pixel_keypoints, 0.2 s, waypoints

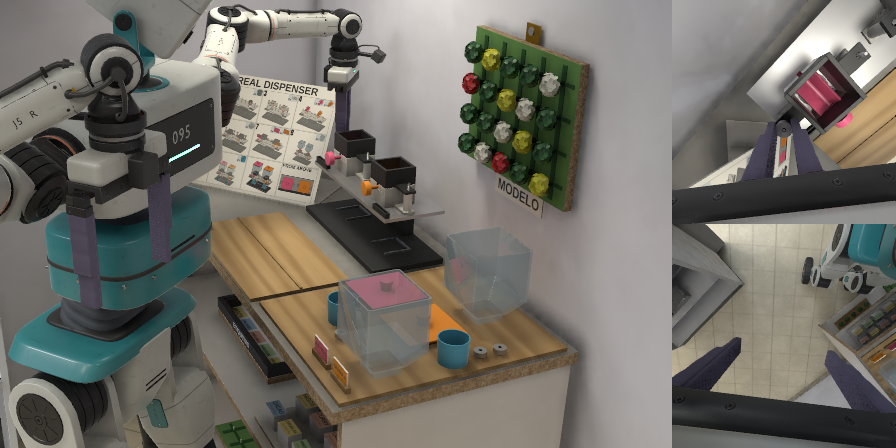R -254 60 1160, -2 92 40, 43 -36 83, 128. L 15 -216 2252, -2 91 41, -23 39 -89, 22. Base. Camera 908, 2 -92 -40

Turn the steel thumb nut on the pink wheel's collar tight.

R286435500 L507290500501364506509362494
